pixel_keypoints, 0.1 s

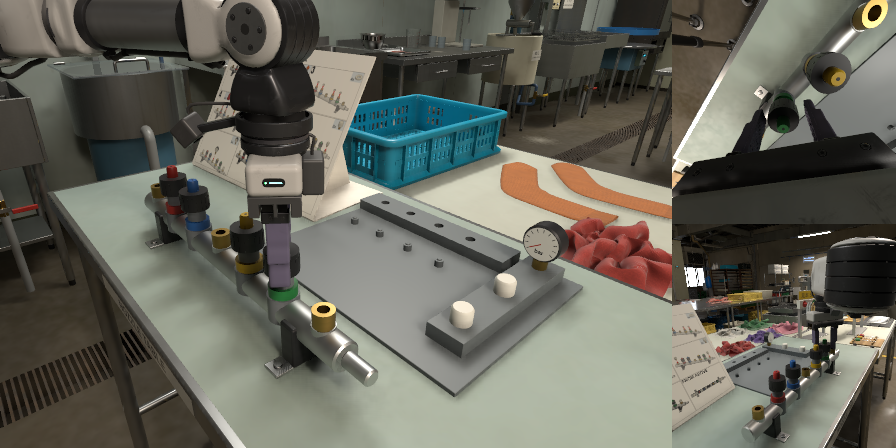R -58 36 473, -2 90 44, -8 -44 89, 54. Base. Camera 351, 1 -89 -45

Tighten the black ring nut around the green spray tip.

R438368489442564489445512490
